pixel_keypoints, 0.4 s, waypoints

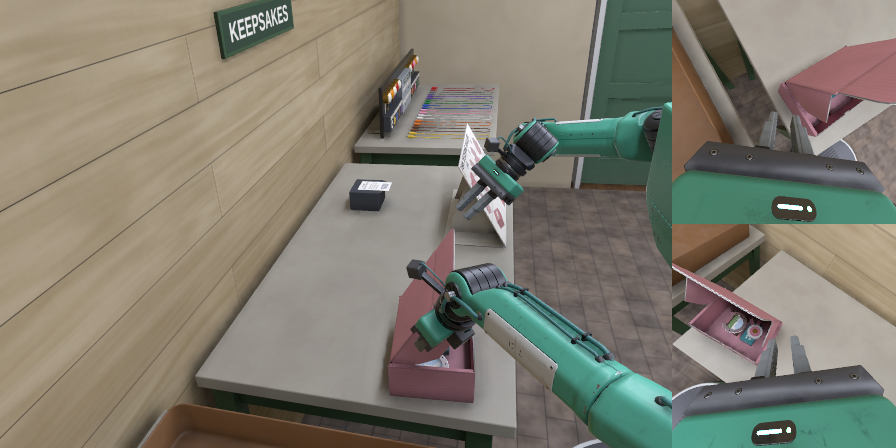R 296 -32 1201, -66 70 29, -42 -66 63, 20. L 164 209 947, -21 54 82, 79 -40 46, 20. Base. Camera 861, -8 -88 -46

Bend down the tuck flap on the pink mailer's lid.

R660413450634490450619474435 L545606531569647509548654535 B500500500
